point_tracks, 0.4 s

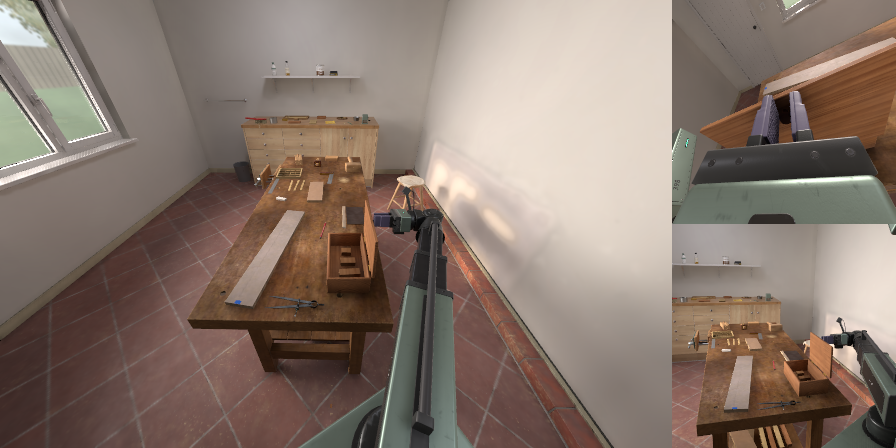R 143 -15 778, -100 -1 6, 6 -34 94, 17. Base. Camera 659, 0 -82 -57
0: (411.6, 219.2, 0.770)
1: (376.9, 220.5, 0.760)
2: (375.8, 217.0, 0.795)
base: (0.000, 0.000, 0.000)

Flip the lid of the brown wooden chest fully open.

0: (418.0, 220.0, 0.772)
1: (383.7, 223.1, 0.756)
2: (381.7, 218.1, 0.805)
